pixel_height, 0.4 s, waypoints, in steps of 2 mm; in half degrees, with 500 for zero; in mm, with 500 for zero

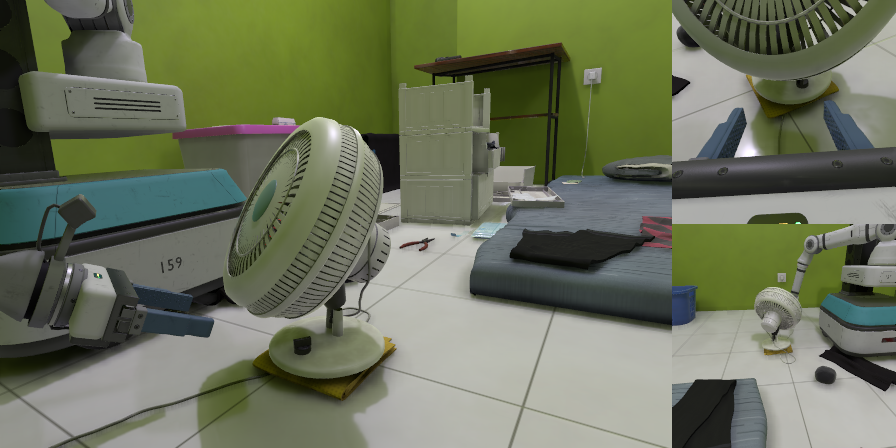R -183 188 457, 75 42 51, 56 1 -83, 80. Camera 309, -1 19 98, 100 5 0

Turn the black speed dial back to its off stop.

R182309063500500501500
